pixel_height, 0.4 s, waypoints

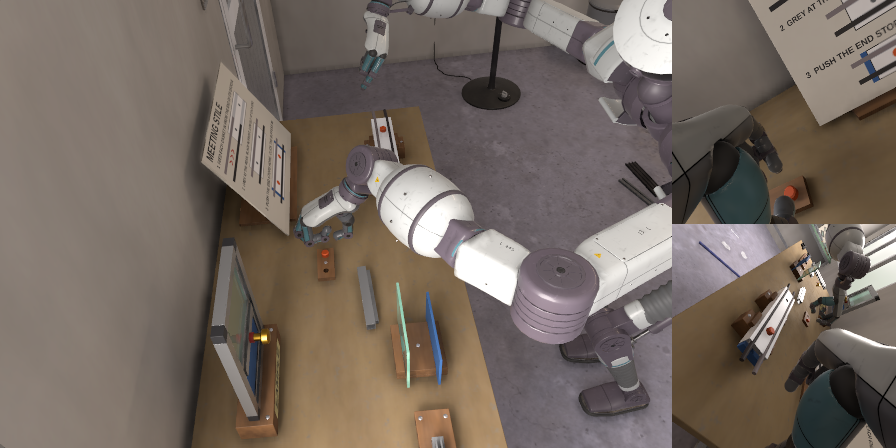R -4 881 1454, -44 90 -2, 2 -1 -100, 47, tips 22 12 153, 22 104 155, 9 55 93. L -115 971 892, 0 100 0, 99 0 16, 17, tips 24 -32 133, 25 -85 135, 9 -55 93. Base. Camera 1024, -7 71 70, 100 10 0

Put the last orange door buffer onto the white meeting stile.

R363074143500500500501t500500501i500500500m500500501 L325254020500500501501t500501500i500500500m500500500 B500500500
